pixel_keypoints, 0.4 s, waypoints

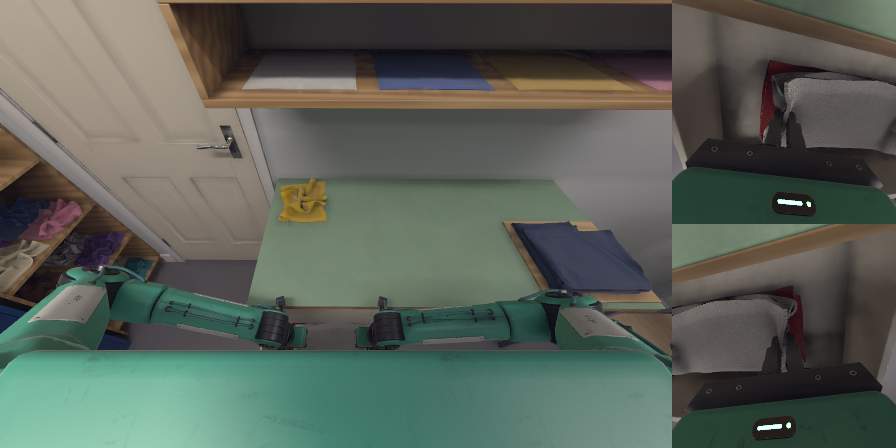R 98 384 715, -16 60 78, 99 10 12, 9. L -126 384 717, 16 61 78, 99 -9 -13, 8. Base. Head 0 52. Camera 1527, 0 -61 -79

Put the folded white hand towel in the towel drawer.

R539665500523677501536678501 L449665499466677500454677500 B500500500
